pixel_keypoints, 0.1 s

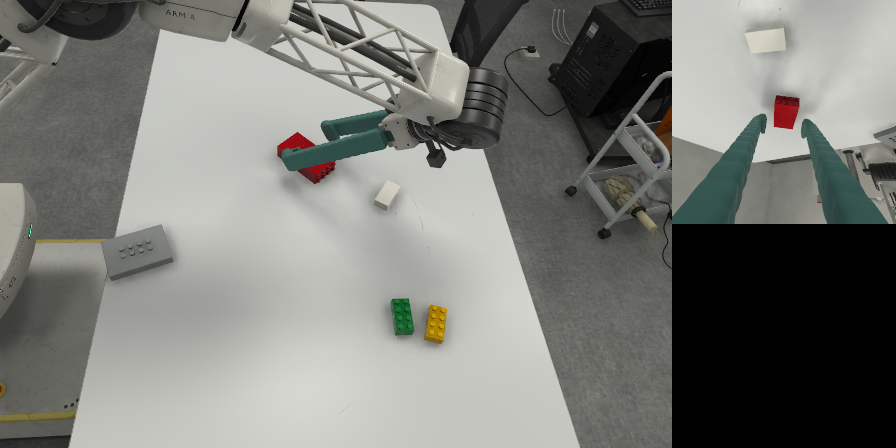R -47 -167 1036, -60 -1 80, -65 59 -48, 94. Camera 825, 10 -57 -82

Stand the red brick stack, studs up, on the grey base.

R508384527488369518456407524
